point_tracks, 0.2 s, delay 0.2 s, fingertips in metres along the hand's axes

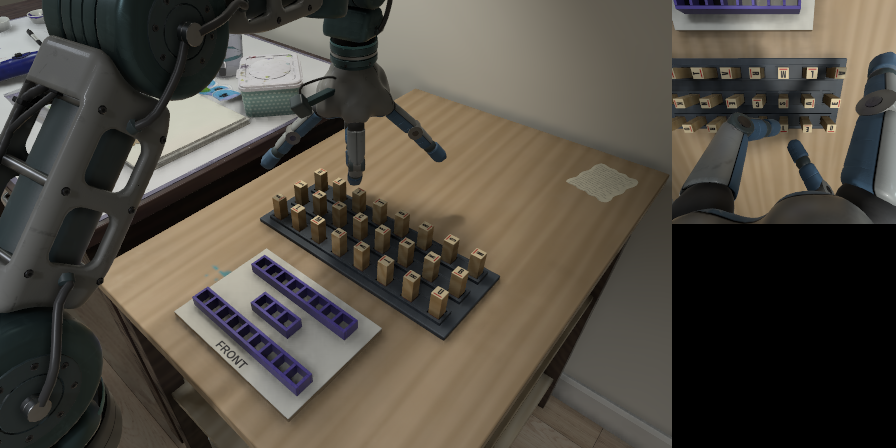R 26 -85 711, 2 76 65, -4 -65 76, 21, tips 0 -20 157, 124 0 138, 0 20 157, -124 0 138. Base. Camera 499, -3 -76 -65
0: (352.8, 89.3, 0.633)
1: (353.7, 173.6, 0.695)
2: (351.9, 158.2, 0.726)
3 thumb: (0.000, -0.020, 0.157)
4 index: (0.124, 0.000, 0.138)
5 middle: (0.000, 0.020, 0.157)
6 ring: (-0.124, 0.000, 0.138)
base: (0.000, 0.000, 0.000)

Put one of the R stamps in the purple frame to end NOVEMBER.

0: (361.1, 88.6, 0.647)
1: (361.5, 171.2, 0.710)
2: (359.4, 156.2, 0.741)
5 middle: (0.000, 0.021, 0.157)
